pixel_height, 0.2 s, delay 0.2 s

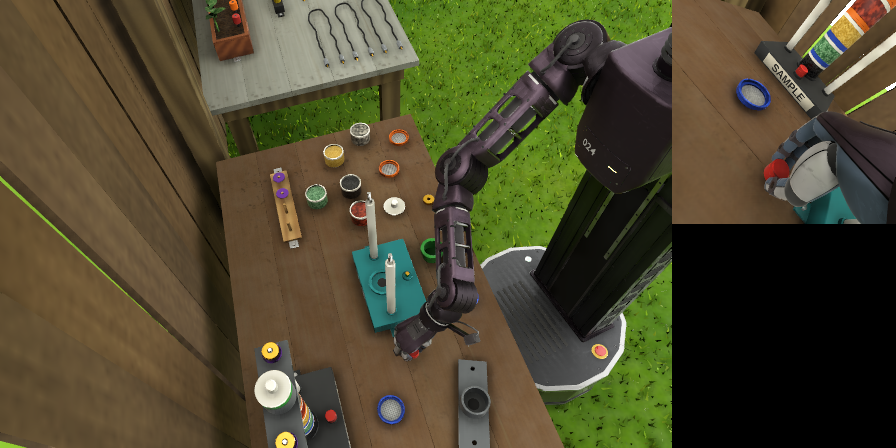R 59 1058 346, 0 100 0, -91 0 -41, 15, tips 12 23 104, 18 51 106, 4 50 105, -11 43 102, -23 45 92. Base. Camera 1099, -9 83 55, 99 10 0

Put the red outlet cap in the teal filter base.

R426315070501496500486t502513497i499489496m500496499r500500500l500500500 B500500500
